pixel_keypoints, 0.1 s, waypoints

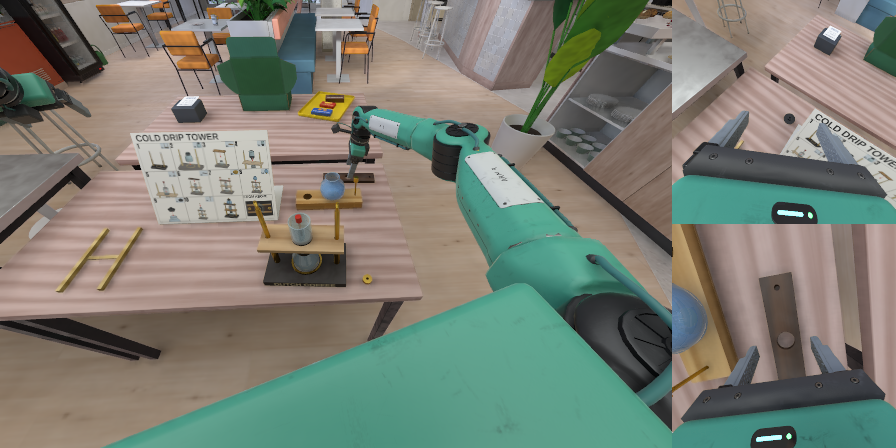R 56 -222 899, -21 62 75, -1 -77 64, 76. L -650 -249 517, -35 -5 93, 88 -36 31, 101. Base. Camera 1362, 0 -64 -77

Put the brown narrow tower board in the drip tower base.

R519388534 L166299500 B500500500
